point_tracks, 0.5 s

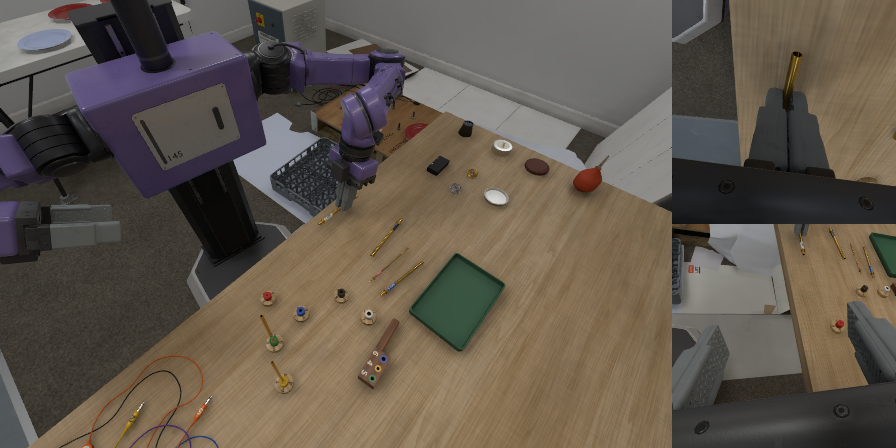R -346 -3 482, 76 -6 64, 63 26 -73, 94. L 18 -48 716, -15 74 66, 69 56 -46, 6. Camera 572, 0 -61 -79
0: (-10.9, 227.1, 0.405)
1: (101.4, 212.2, 0.523)
2: (109.8, 232.0, 0.440)
10: (353.4, 154.5, 0.637)
11: (347.2, 204.5, 0.710)
12: (339.2, 198.5, 0.722)

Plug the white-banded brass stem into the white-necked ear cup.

0: (-11.1, 227.3, 0.405)
1: (101.2, 212.4, 0.523)
2: (109.6, 232.3, 0.440)
10: (338.3, 160.5, 0.586)
11: (346.8, 212.8, 0.660)
12: (342.0, 207.8, 0.673)
